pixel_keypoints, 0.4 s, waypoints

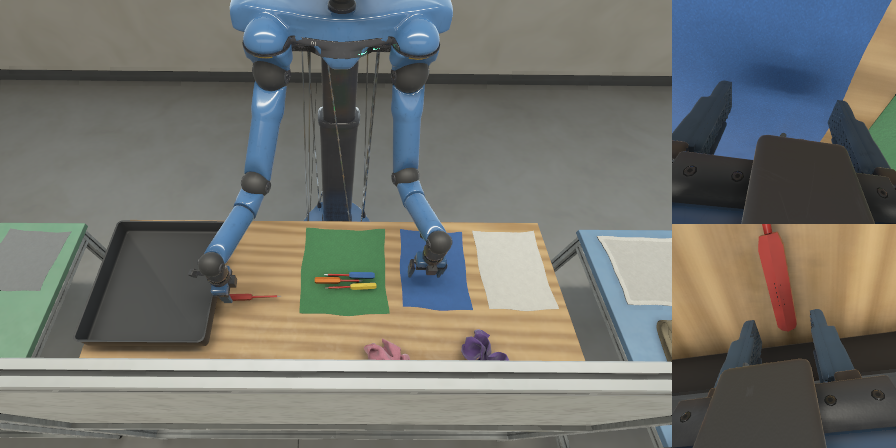R -378 242 1291, -1 54 84, 2 84 -54, 49. L 322 179 1336, -1 54 84, -100 -1 -1, 94. Base. Camera 1278, 1 -54 -84

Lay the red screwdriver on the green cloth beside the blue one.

R382581502392588502389616501 L594549500 B500500500
